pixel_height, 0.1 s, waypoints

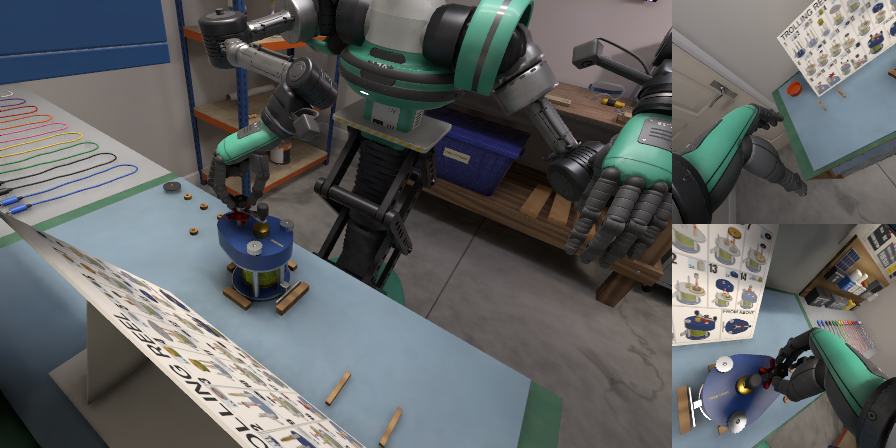R -122 338 490, -3 100 0, -98 -3 -20, 19, tips 15 30 124, 24 63 125, 6 65 125, -10 40 66, -22 39 60. L 337 219 337, 0 100 0, 56 0 83, 96, tips 15 12 123, 21 -106 124, 4 -106 125, -13 -107 122, -28 -104 102. Base. Camera 525, 8 60 79, 99 -12 0

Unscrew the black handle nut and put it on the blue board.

R240197188500477500497t500498500i500498500m500497500r500500500l500500500 L582223307500500500500 B500500500
